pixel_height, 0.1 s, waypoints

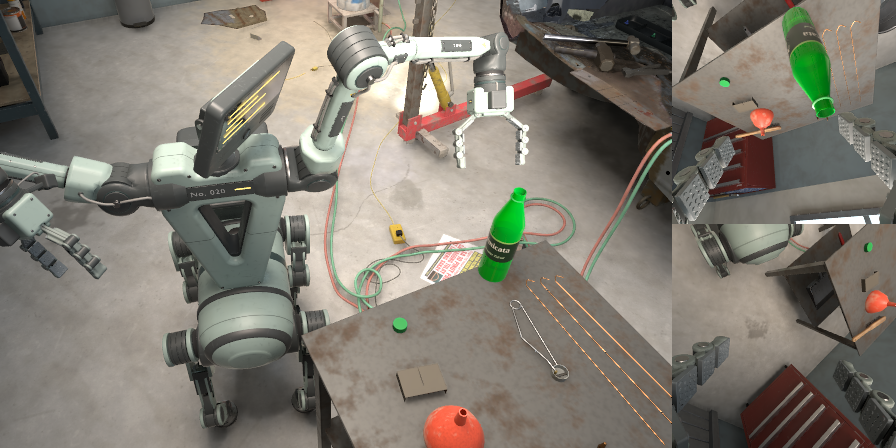R -430 694 550, 44 89 -13, 81 -46 -37, 116. L 330 700 846, 6 78 -62, 99 2 12, 116. Camera 1012, 0 72 69, 100 0 0

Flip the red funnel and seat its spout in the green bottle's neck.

R083283298501510485500 L493171273484501497500
